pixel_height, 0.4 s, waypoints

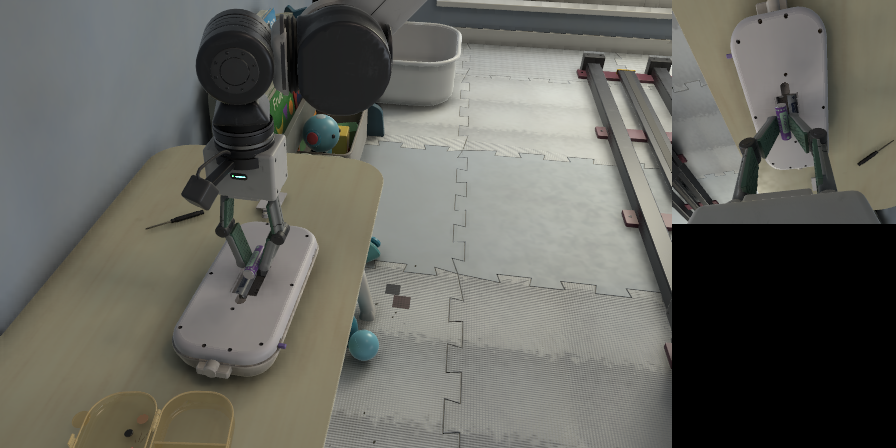R -95 482 613, 0 100 0, -98 0 21, 14. Camera 556, 0 58 82, 100 0 0

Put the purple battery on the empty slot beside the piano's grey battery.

R255262065500500500486
